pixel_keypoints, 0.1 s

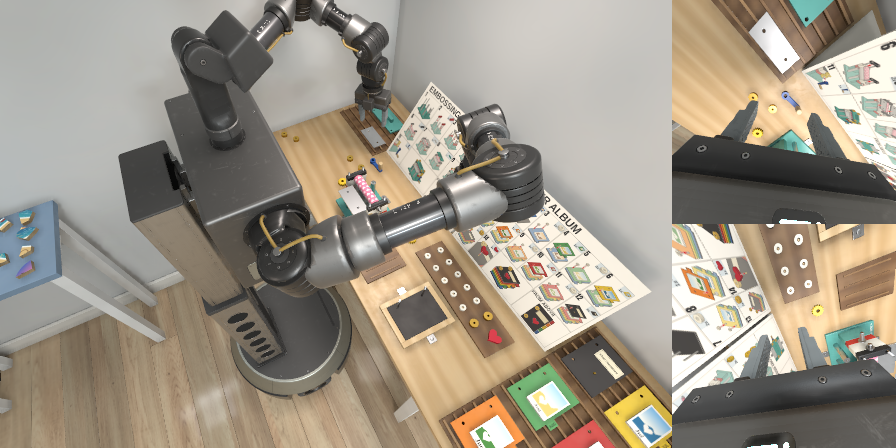R 343 -57 995, 3 54 84, -95 28 -15, 40. L 129 -362 1233, 10 52 85, 88 35 -31, 70. Base. Camera 1027, -4 -54 -84

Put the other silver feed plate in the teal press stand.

R633426500 L537294535549337539524337525 B500500500
